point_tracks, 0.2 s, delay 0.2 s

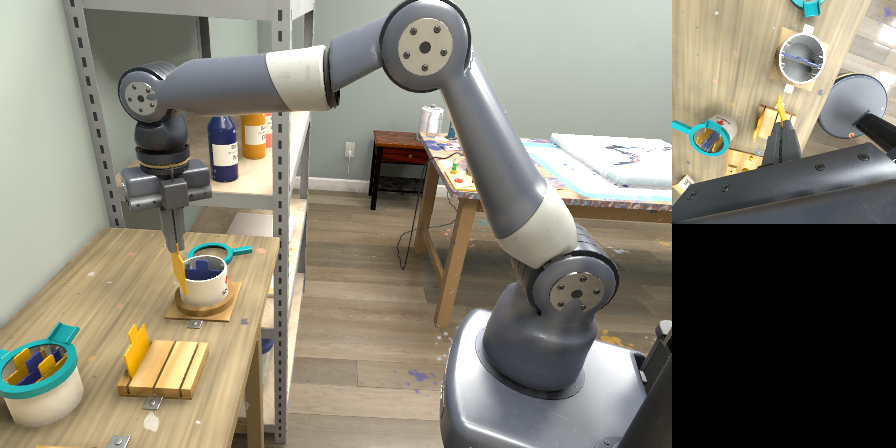R -246 28 655, -7 88 47, 83 -21 51, 1. Camera 536, 6 -88 -47
0: (164.6, 167.3, 0.598)
1: (167.0, 242.9, 0.649)
2: (181.0, 239.6, 0.660)

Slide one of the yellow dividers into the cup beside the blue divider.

0: (184.9, 152.5, 0.664)
1: (188.2, 223.2, 0.712)
2: (195.8, 218.3, 0.729)
